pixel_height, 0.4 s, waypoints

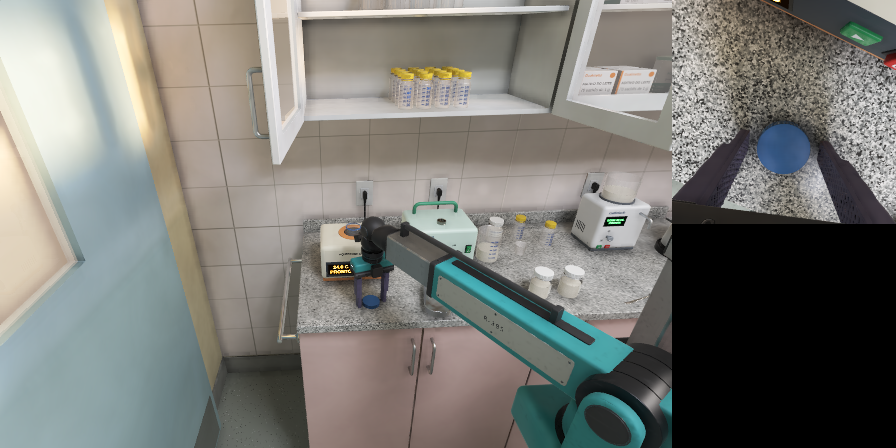R 97 790 936, 0 100 0, 95 0 31, 76. Camera 804, -1 47 88, 100 2 0

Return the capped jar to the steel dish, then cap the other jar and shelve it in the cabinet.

R370299013500500500469
